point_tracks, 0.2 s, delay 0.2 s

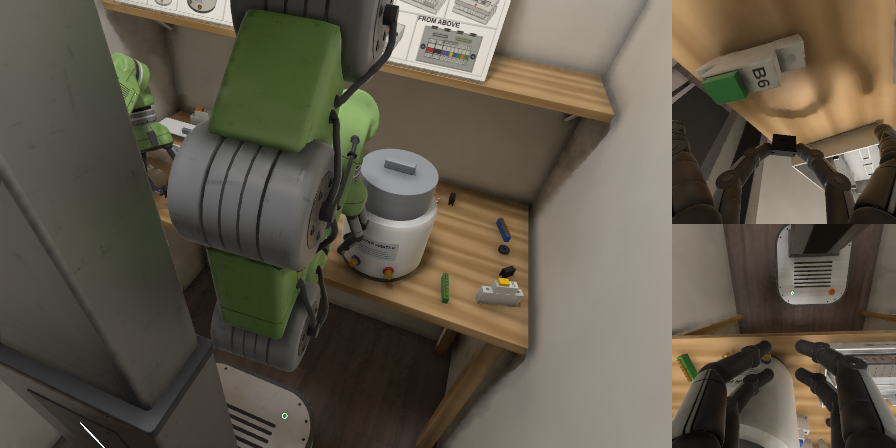R -3 28 740, -8 72 68, -93 -30 20, 25, tips 19 -21 146, 18 20 147, -18 20 147, -18 -20 147. L -412 -95 945, 16 90 41, 80 -37 47, 126, tips 18 98 131, 18 -104 128, -18 -21 150, -18 21 150. Base. Camera 1442, 8 -73 -68
0: (339.1, 188.0, 0.658)
1: (344.4, 241.1, 0.736)
2: (322.4, 233.8, 0.745)
3: (0.019, -0.021, 0.146)
4: (0.018, 0.020, 0.147)
5: (-0.018, 0.020, 0.147)
6: (-0.018, -0.020, 0.147)
10: (147.8, 135.2, 0.896)
11: (194.9, 174.7, 0.980)
12: (134.3, 193.8, 0.911)
13: (0.018, 0.098, 0.131)
14: (0.018, -0.104, 0.128)
15: (-0.018, -0.021, 0.150)
16: (-0.018, 0.021, 0.150)
base: (0.000, 0.000, 0.000)

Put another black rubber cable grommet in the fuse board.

0: (339.1, 188.0, 0.658)
1: (344.6, 241.2, 0.736)
2: (322.3, 233.9, 0.745)
5: (-0.018, 0.020, 0.146)
10: (143.5, 143.5, 0.907)
11: (189.8, 183.9, 0.984)
12: (127.9, 200.8, 0.919)
15: (-0.018, -0.006, 0.146)
16: (-0.018, 0.008, 0.146)
